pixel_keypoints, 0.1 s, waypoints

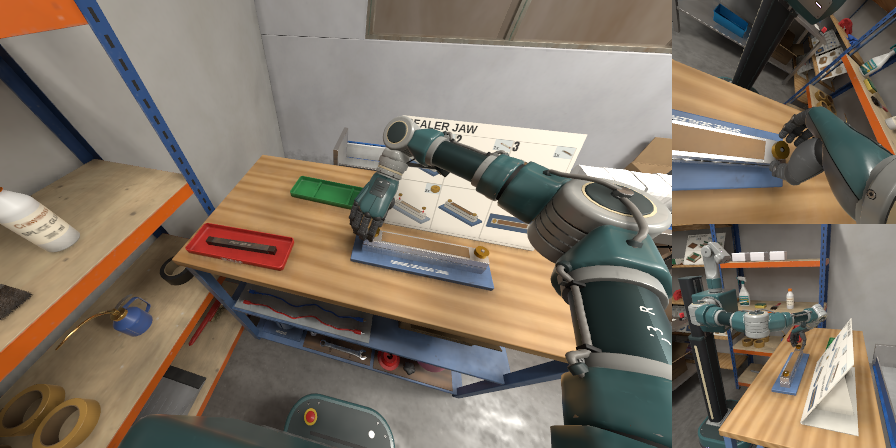R 97 15 565, -1 66 75, -57 61 -54, 39, tips 15 20 124, 21 74 125, 4 74 125, -13 74 122, -27 76 109. Base. Camera 520, 0 -66 -75

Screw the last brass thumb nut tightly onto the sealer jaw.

R544453501535493512540522492t500499500i500501500m500500500l500500500 B500500500
